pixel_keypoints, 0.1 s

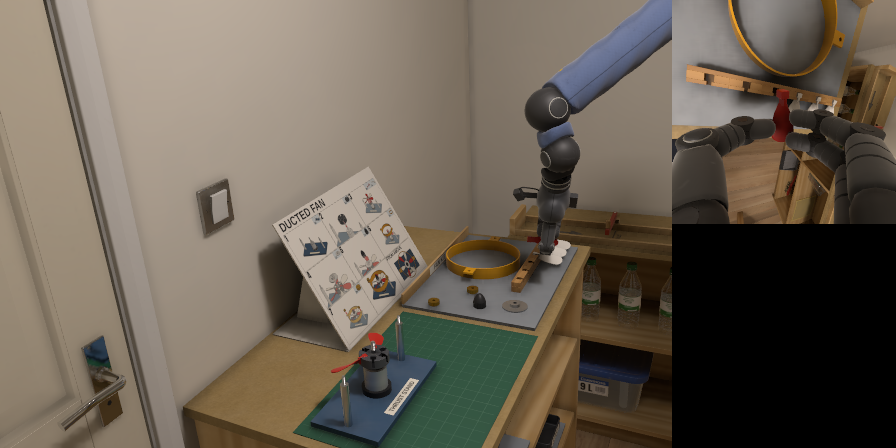R 496 38 1506, 13 69 71, 30 -71 64, 13, tips 0 -22 159, 15 15 160, -15 13 159. Base. Camera 705, -10 -93 -35

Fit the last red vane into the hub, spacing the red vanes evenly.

R705451471701513475702503469t500502499i500497499m500501500 B500500501
